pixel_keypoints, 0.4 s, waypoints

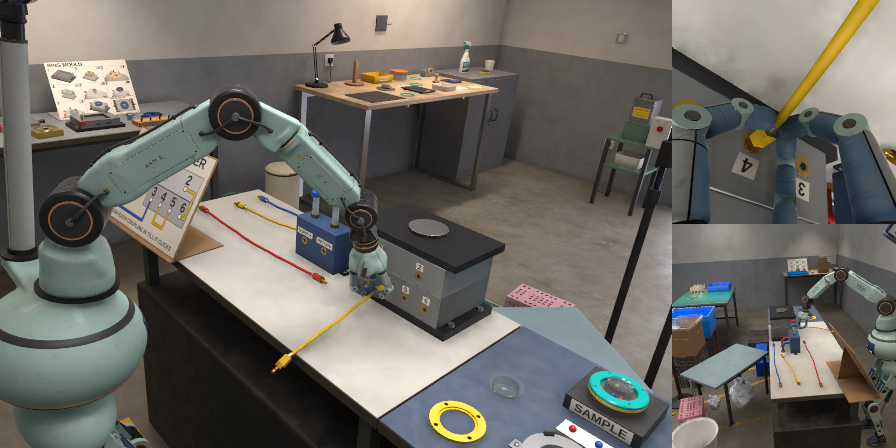R 89 173 1391, 13 82 56, -75 -29 59, 4, tips 0 -16 133, 0 3 133, -9 7 132. Base. Camera 1612, 7 -91 -40

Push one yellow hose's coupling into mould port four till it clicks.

R529547498540607496529600500t500521484i477483470m523485475 B500500500
